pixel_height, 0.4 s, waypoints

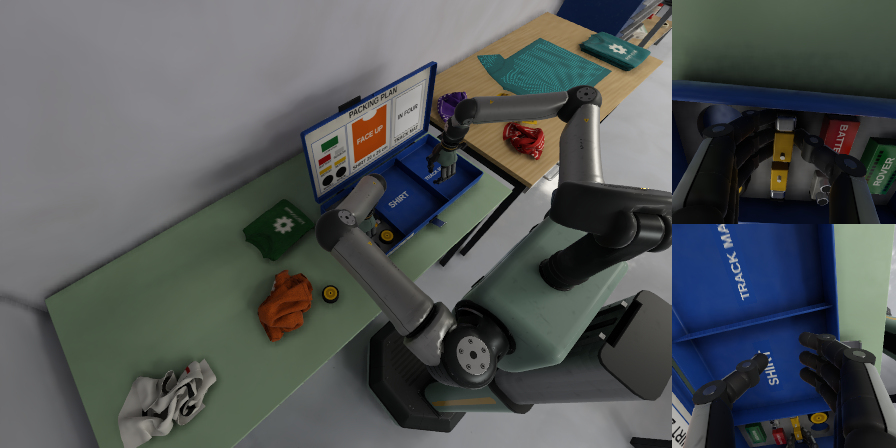R 419 903 791, 1 100 -1, 53 -1 -85, 34, tips 0 -27 145, 23 25 147, 0 25 147, -23 25 147. L 120 1018 578, 0 100 0, -66 0 75, 18, tips 0 18 145, 23 -17 147, 0 -17 147, -23 -17 146. Base. Camera 1053, 2 85 52, 100 -3 0

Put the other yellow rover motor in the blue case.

R435173150500500500499t500500500i500500500m500499500r500499500 L359233035500500500506t500504500i500497500m500497500r500497500 B500500500
